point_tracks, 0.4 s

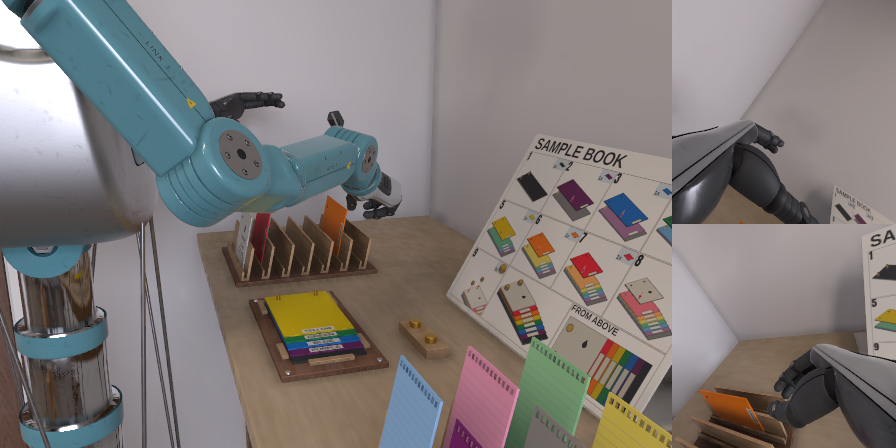R 44 -31 1107, -36 35 86, 93 15 33, 15, tips 15 32 124, 21 62 125, 5 62 126. L -154 -219 1226, 75 22 -62, -63 51 -59, 96, tips 15 12 123, 21 -106 124, 4 -106 125. Base. Camera 384, -1 -97 -25
0: (390.0, 177.4, 1.003)
1: (350.8, 203.9, 1.101)
2: (369.0, 207.1, 1.113)
3: (0.015, 0.032, 0.124)
4: (0.021, 0.062, 0.125)
5: (0.005, 0.062, 0.126)
10: (216.5, 103.8, 1.300)
11: (234.1, 122.6, 1.192)
12: (276.3, 98.5, 1.260)
13: (0.015, 0.012, 0.123)
14: (0.021, -0.106, 0.124)
15: (0.004, -0.106, 0.125)
base: (0.000, 0.000, 0.000)

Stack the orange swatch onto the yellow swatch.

0: (377.8, 176.4, 1.044)
1: (342.9, 202.9, 1.143)
2: (360.8, 205.5, 1.154)
